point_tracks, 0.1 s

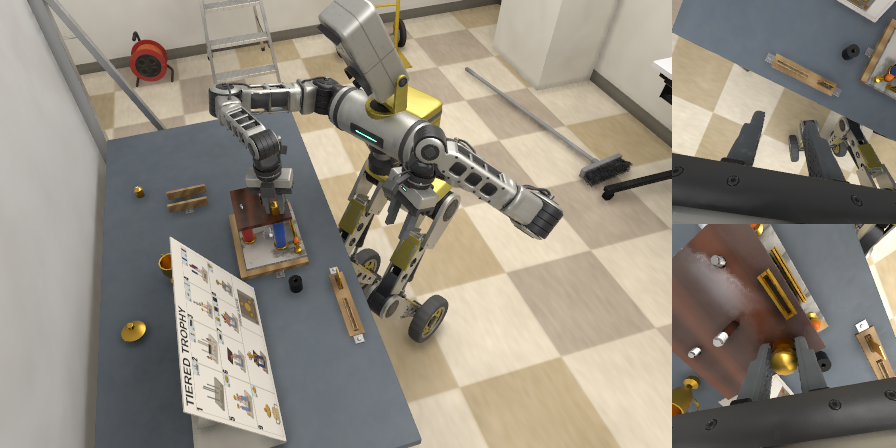R -160 -42 1330, 4 69 73, 100 3 -8, 25. L 134 6 1101, -22 76 61, -48 -63 61, 42. Base. Camera 1106, -4 -68 -73
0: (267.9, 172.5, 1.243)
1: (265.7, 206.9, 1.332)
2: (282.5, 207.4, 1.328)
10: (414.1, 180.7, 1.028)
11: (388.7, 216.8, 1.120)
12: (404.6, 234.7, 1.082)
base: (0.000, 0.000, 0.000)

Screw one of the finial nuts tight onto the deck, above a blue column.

0: (267.7, 172.4, 1.243)
1: (270.7, 205.7, 1.334)
2: (276.8, 208.3, 1.326)
10: (413.9, 180.7, 1.028)
11: (388.5, 216.8, 1.120)
12: (404.4, 234.7, 1.082)
